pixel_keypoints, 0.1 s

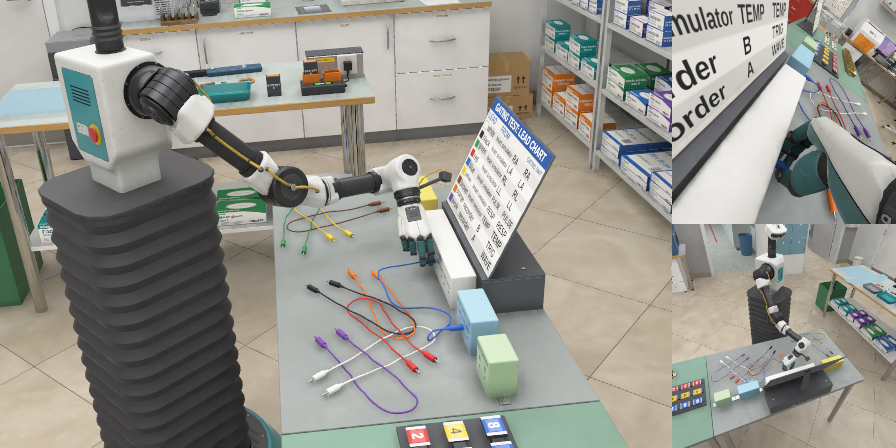R 219 85 1907, 17 88 44, 8 43 -90, 5, tips 11 37 124, 24 58 126, 4 56 126, -10 41 57, -22 42 51. Base. Camera 969, -6 -90 -44

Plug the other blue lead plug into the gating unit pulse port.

R584484501590546500591551503t507529487i497483494m501484492r500501499l500500500 B500500500
